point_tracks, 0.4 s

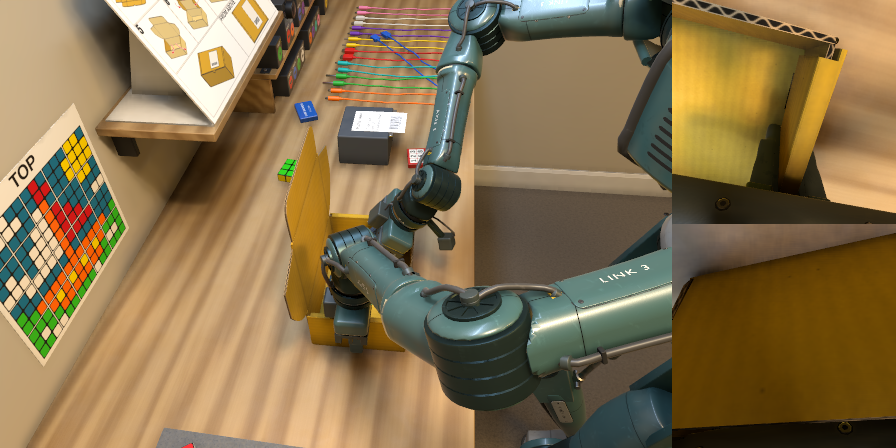R 56 46 1033, -49 49 72, -16 76 -63, 27. L 34 186 900, 6 72 70, -14 70 -70, 9. Base. Camera 1553, -6 -72 -69
0: (403.1, 215.3, 0.946)
1: (367.0, 238.3, 1.048)
2: (363.8, 258.5, 1.018)
10: (353.6, 292.5, 0.816)
11: (355.0, 347.7, 0.889)
12: (357.2, 332.4, 0.910)
base: (0.000, 0.000, 0.000)

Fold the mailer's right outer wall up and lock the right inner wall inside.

0: (399.0, 213.0, 0.945)
1: (365.9, 239.2, 1.047)
2: (362.7, 259.2, 1.016)
10: (353.4, 296.5, 0.822)
11: (355.4, 350.2, 0.897)
12: (357.3, 336.3, 0.915)
